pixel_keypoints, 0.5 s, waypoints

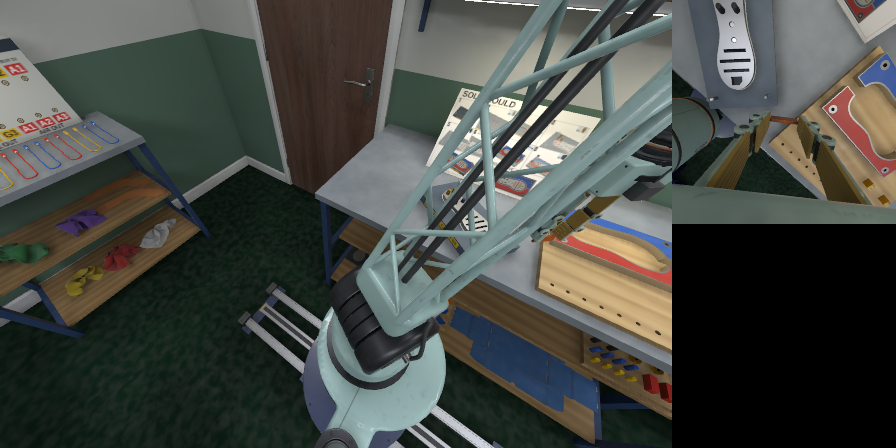R 569 20 590, 2 64 77, 100 -8 3, 55. Base. Camera 595, 0 -63 -77

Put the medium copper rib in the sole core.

R695433570656486556675480566 B500500500
